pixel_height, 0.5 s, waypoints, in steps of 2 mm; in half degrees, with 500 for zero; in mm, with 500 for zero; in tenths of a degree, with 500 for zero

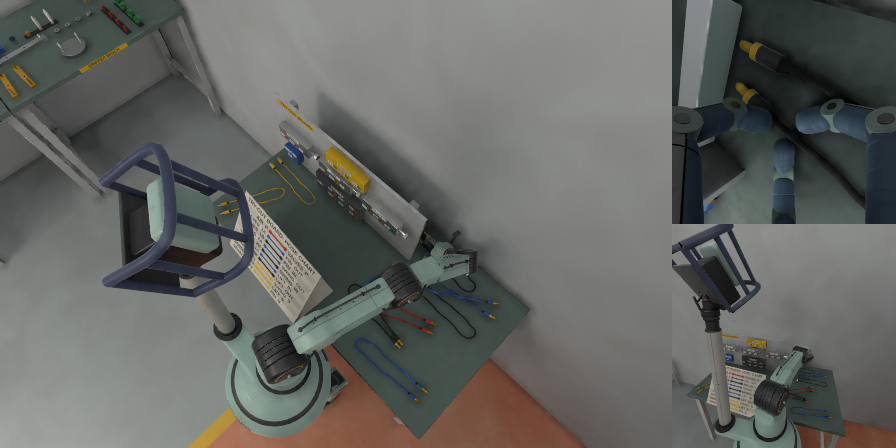R 336 1510 595, -30 82 49, 43 57 -70, 22, tips 0 -19 132, 16 10 132, -17 9 133. Base. Camera 2278, -2 90 43, 100 2 0

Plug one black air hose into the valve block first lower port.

R425246384500500501501t500500500i501501501m500501500 B500500500
